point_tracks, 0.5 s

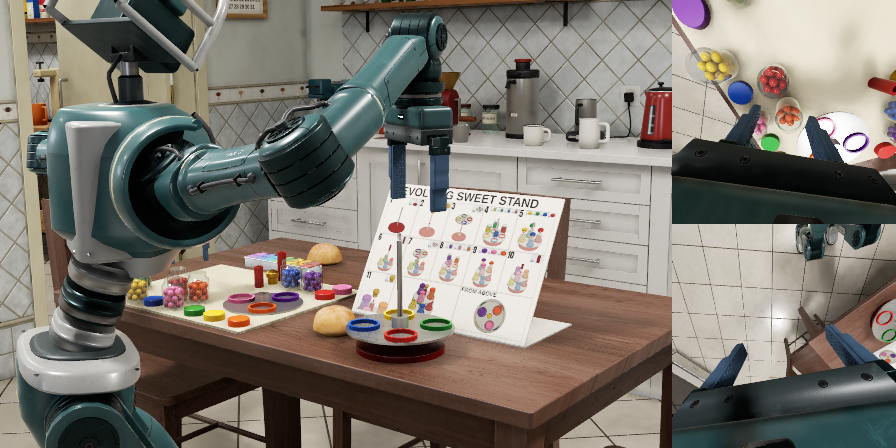R 109 -38 1304, 1 98 18, -37 -17 91, 110. L -331 73 2192, 3 98 20, 97 -8 24, 64. Base. Camera 575, -2 -98 -18
0: (416.6, 104.6, 1.282)
1: (439.0, 201.9, 1.245)
2: (395.6, 188.4, 1.363)
10: (184.7, 202.9, 2.167)
11: (206.5, 253.8, 2.202)
12: (169.1, 257.0, 2.182)
base: (0.000, 0.000, 0.000)

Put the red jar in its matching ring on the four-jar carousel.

0: (416.7, 104.9, 1.282)
1: (439.1, 202.2, 1.244)
2: (395.7, 188.6, 1.363)
10: (172.6, 200.8, 2.195)
11: (194.1, 251.2, 2.229)
12: (157.1, 254.4, 2.206)
